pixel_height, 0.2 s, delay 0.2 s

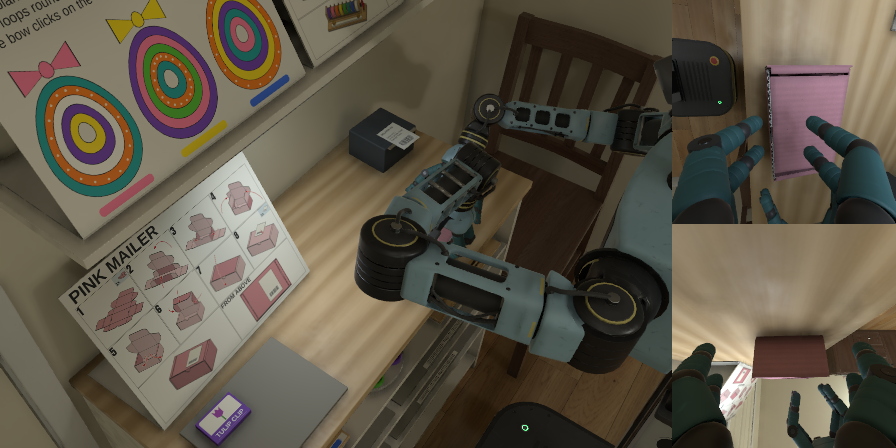R 223 1015 1001, -42 66 -62, 83 -1 -56, 112, tips 18 -76 125, 19 76 125, -19 76 125, -19 -76 125. L 191 972 860, -17 98 11, -81 -21 55, 44, tips 19 30 131, 19 -30 131, -19 -30 131, -19 30 131. Base. Camera 1066, 0 73 68, 100 1 0

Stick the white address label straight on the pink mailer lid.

R442202061i500501500m500500500r500500500 L436237104500500500501t500500501i500500500m500500500r500500501 B500500500
